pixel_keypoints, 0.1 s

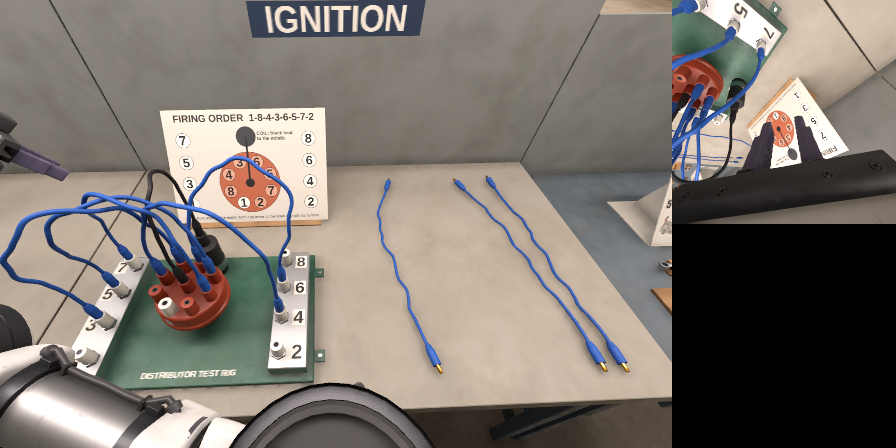R -491 -96 526, 29 32 90, -79 -45 41, 28. Base. Head -2 47. Camera 634, 0 -68 -73

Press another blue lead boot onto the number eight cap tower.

R156311472251394481237381478 B500500500
